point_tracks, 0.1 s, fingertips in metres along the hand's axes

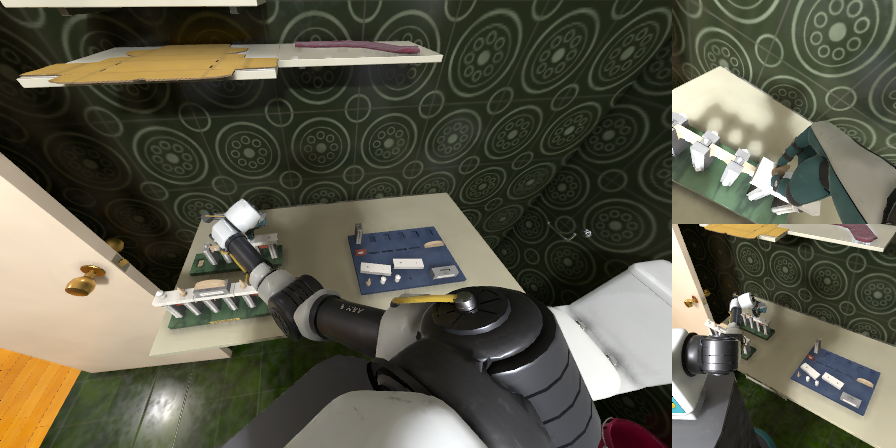R -307 38 816, -14 70 70, -14 -71 69, 4, tips 15 33 124, 16 59 125, 6 45 63, -10 43 56, -22 42 51. Base. Head -38 46. Camera 764, 0 -69 -72
0: (246.0, 208.9, 0.732)
1: (250.3, 235.9, 0.808)
2: (251.1, 231.0, 0.824)
3 thumb: (0.015, 0.033, 0.124)
4 index: (0.016, 0.059, 0.125)
5 middle: (0.006, 0.045, 0.063)
6 ring: (-0.010, 0.043, 0.056)
7 little: (-0.022, 0.042, 0.051)
base: (0.000, 0.000, 0.000)
head: (-0.664, 0.800)

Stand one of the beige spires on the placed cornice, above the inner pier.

0: (245.7, 208.2, 0.730)
1: (250.1, 235.0, 0.807)
2: (250.8, 230.9, 0.821)
3 thumb: (0.016, 0.045, 0.121)
4 index: (0.018, 0.049, 0.122)
6 ring: (-0.010, 0.044, 0.055)
7 little: (-0.021, 0.041, 0.051)
